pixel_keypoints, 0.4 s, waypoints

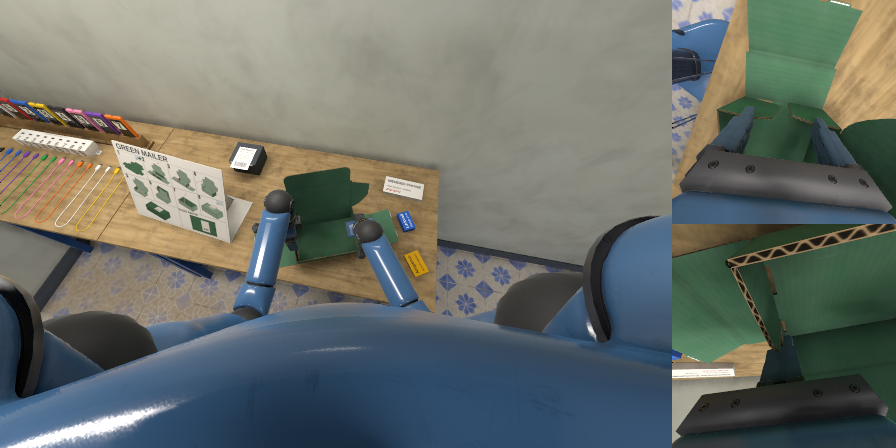R 73 -1 922, -11 -12 99, -98 17 -8, 2. L -155 43 858, 0 44 90, -18 -88 43, 80. Base. Camera 879, 0 -44 -90

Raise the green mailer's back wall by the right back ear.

R525505504519498504516500505 L450495517455501511457533519 B500500500
